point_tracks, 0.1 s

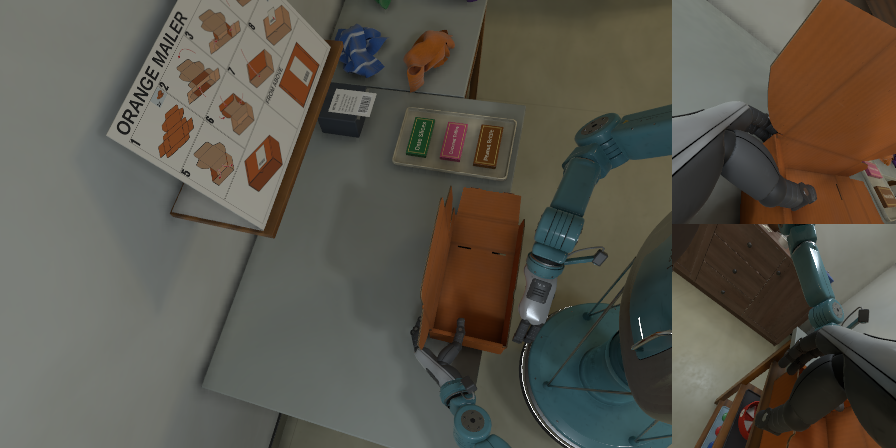R 391 194 1000, 14 48 86, -44 81 -38, 61, tips 15 9 125, 21 84 125, 4 85 126. L 226 208 1050, 36 -79 50, 84 5 -53, 61, tips 19 -8 125, 21 -84 125, 4 -84 125. Base. Camera 1906, -18 -41 -89
0: (541.0, 297.9, 0.896)
1: (533.7, 301.4, 1.015)
2: (522.3, 336.8, 0.984)
3: (0.015, 0.009, 0.125)
4: (0.021, 0.084, 0.125)
5: (0.004, 0.085, 0.126)
10: (426.0, 373.8, 0.990)
11: (460.0, 323.9, 1.029)
12: (423.5, 317.9, 1.072)
13: (0.019, -0.008, 0.125)
14: (0.021, -0.084, 0.125)
15: (0.004, -0.084, 0.125)
base: (0.000, 0.000, 0.000)

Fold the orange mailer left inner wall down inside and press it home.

0: (533.1, 299.2, 0.911)
1: (527.2, 302.2, 1.030)
2: (515.7, 337.1, 0.999)
4: (0.021, 0.085, 0.126)
5: (0.004, 0.085, 0.125)
10: (429.5, 375.1, 1.001)
11: (462.7, 325.9, 1.041)
12: (427.6, 319.3, 1.081)
13: (-0.009, -0.011, 0.120)
